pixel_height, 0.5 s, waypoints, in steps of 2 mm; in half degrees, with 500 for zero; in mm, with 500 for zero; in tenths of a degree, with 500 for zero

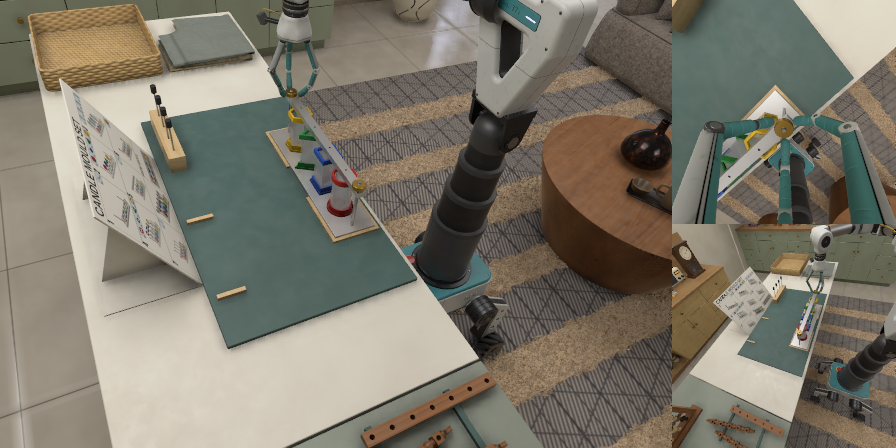R -40 730 1140, 0 100 -1, 74 1 67, 34, tips 0 -23 199, 21 11 199, -19 14 199. Base. Camera 1664, 7 73 68, 99 -10 0

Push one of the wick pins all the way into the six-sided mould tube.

R288083476500500500506t500498500i502502500m496499500 B500500500
